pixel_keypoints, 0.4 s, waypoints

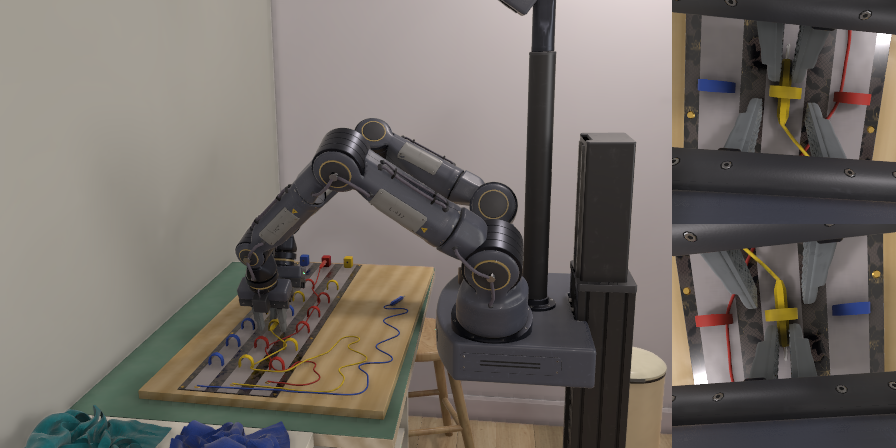R -135 217 1745, -5 99 -12, -97 -3 22, 10. L -143 226 1703, 10 81 58, 98 3 -22, 41. Base. Camera 1478, -3 -97 -25

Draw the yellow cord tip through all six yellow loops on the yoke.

R449555520450630521442630520 L433579522454640521428637521 B500500500
